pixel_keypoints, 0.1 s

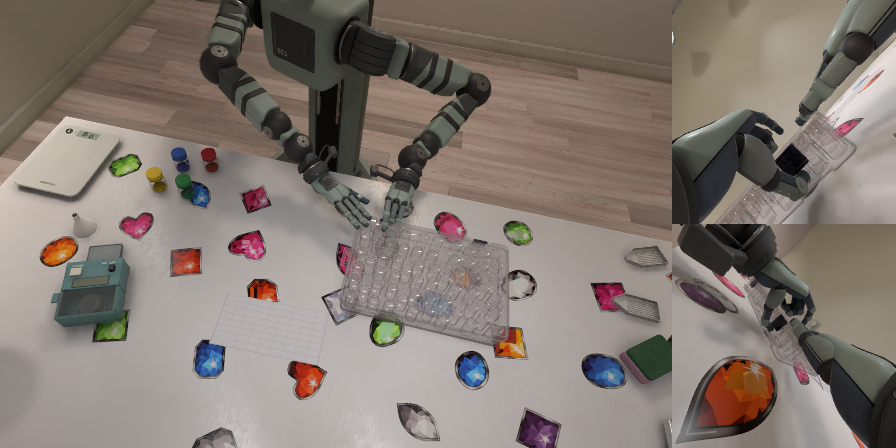R 28 -18 1029, 30 79 53, 57 30 -77, 25, tips 47 87 62, 23 120 82, 4 129 86, -15 123 81. L 111 9 963, -28 96 8, 17 -4 99, 40, tips 12 -3 99, 13 -75 99, 5 -37 63, -9 -34 56. Camera 827, 5 -59 -81

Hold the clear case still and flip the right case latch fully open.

R496427502506486500515493506t500500500i500500497m500497503r500497503 L563429500548504497547506504t500496500i500504500m500500499r500500499
